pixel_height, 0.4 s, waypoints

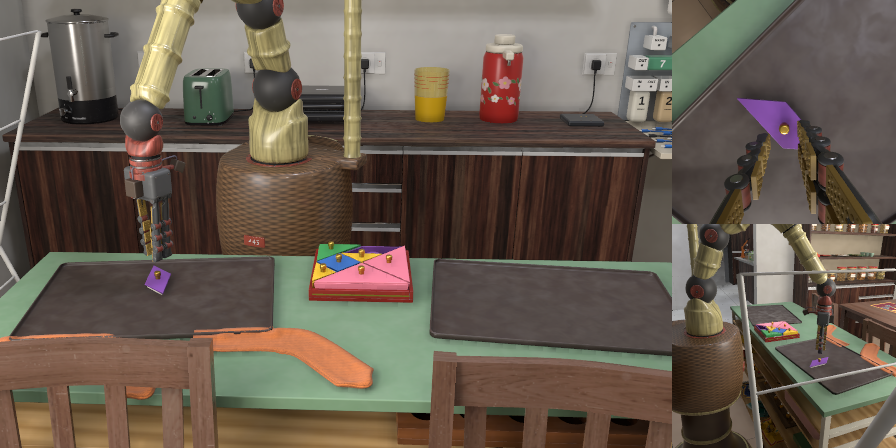R -390 589 1388, 0 100 1, 81 0 -58, 29. Base. Camera 675, 0 36 93, 100 0 0

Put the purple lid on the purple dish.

R155266042
